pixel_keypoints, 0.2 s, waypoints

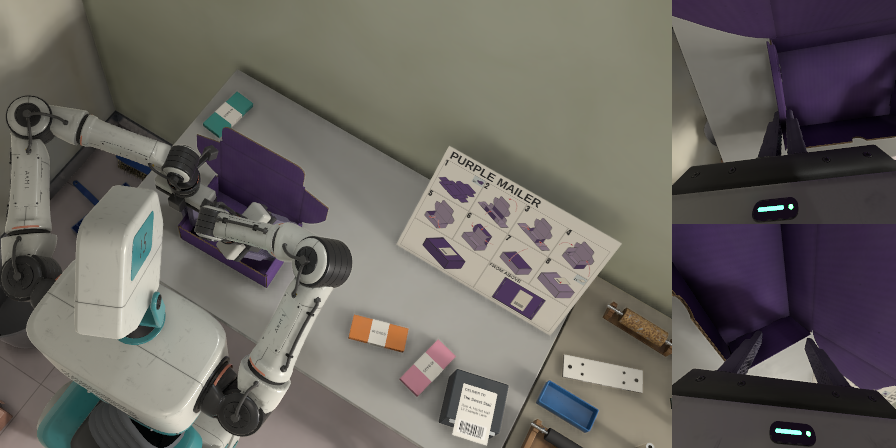R -124 40 1746, 47 16 87, 66 -72 -22, 80. L -339 -14 1783, -9 42 90, 87 48 -13, 9. Base. Camera 1686, 9 -41 -91

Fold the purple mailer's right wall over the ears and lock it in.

R420516503434550502458502507 L351455500358493501351486500 B500500500
